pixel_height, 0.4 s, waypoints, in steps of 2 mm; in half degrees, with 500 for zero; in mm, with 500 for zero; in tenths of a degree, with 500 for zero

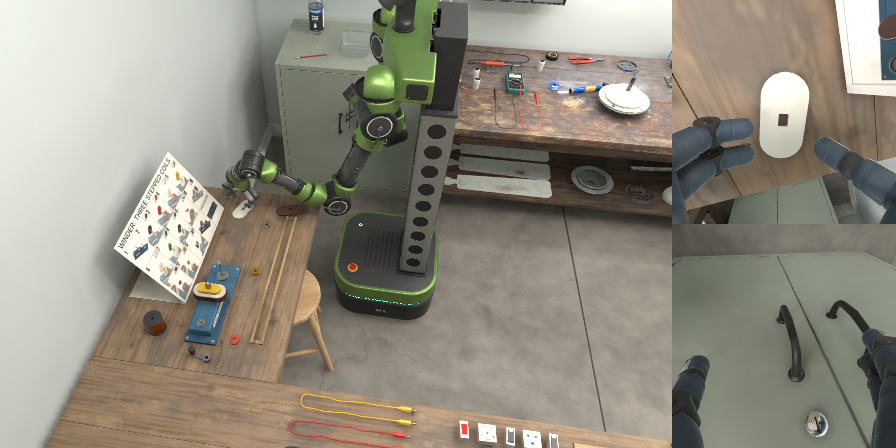R 116 1577 2052, -10 91 39, -99 -13 5, 126, tips 0 -75 146, 12 74 147, -12 74 147. L -356 1349 1276, -4 100 1, -86 -4 51, 45, tips 0 31 130, 12 -31 130, -12 -30 131. Base. Camera 2175, 0 76 65, 100 1 0

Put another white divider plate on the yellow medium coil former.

R360119299i500500500m500500500 L243209390501499499499t500500500i500501500m500500500 B500500500
